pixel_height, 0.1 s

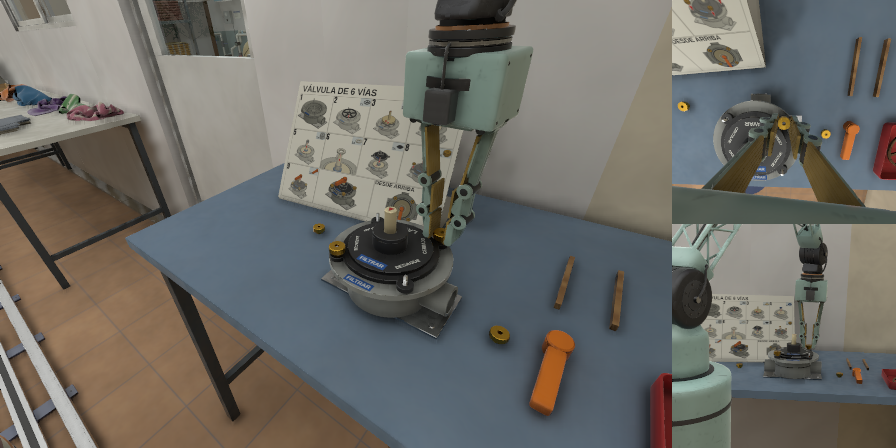R 148 283 422, 0 100 0, 72 0 -70, 22. Base. Camera 406, -3 54 84, 100 6 0

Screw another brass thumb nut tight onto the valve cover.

R442223123500540500490 B500500500
